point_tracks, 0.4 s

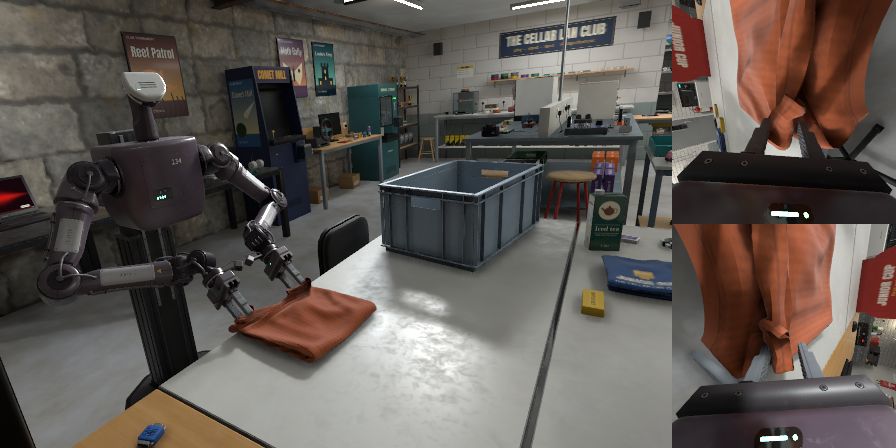R -251 252 1100, 68 67 -30, 42 -68 -60, 39. L -122 192 1258, 67 68 -30, -42 68 60, 39. Base. Camera 589, -8 -95 -30
0: (218.1, 283.1, 1.135)
1: (240.9, 320.1, 1.118)
2: (246.9, 308.4, 1.082)
10: (272.4, 257.3, 1.294)
11: (293.0, 289.5, 1.276)
12: (299.8, 278.3, 1.241)
base: (0.000, 0.000, 0.000)

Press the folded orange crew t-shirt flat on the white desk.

0: (217.4, 278.0, 1.128)
1: (236.6, 318.2, 1.128)
2: (246.3, 306.4, 1.080)
10: (271.6, 252.8, 1.287)
11: (288.3, 288.0, 1.286)
12: (298.8, 276.5, 1.238)
